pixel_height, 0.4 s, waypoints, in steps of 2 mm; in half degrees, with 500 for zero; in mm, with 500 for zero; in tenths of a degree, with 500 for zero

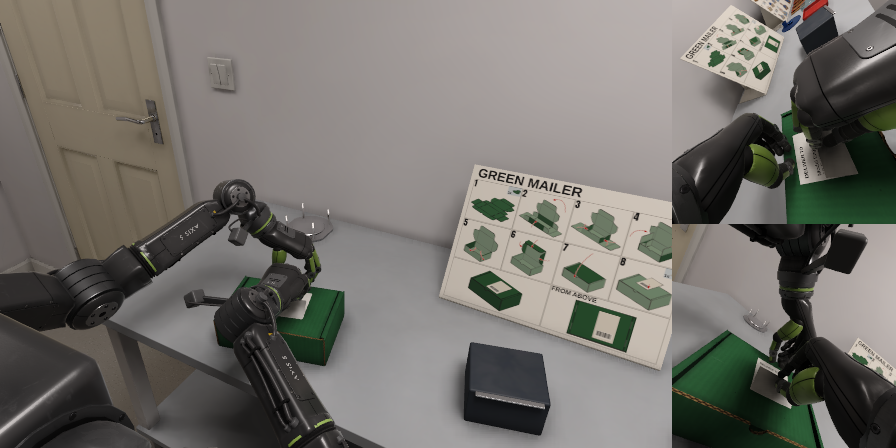R -103 577 711, 13 88 47, 25 -48 84, 0, tips 15 42 123, 15 59 127, 6 44 74, -10 40 65, -21 39 59. L -88 588 779, 1 100 0, -100 1 -3, 11, tips 16 -36 122, 21 -60 124, 4 -62 124, -12 -66 122, -27 -68 110. Base. Camera 1488, -1 50 87, 100 1 0

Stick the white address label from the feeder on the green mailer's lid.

R285301454500500500500t500506499i503485495m500500495r500500496l501500496 L295285447500500501520t499512503i500489503m500493502l500500500 B500500500
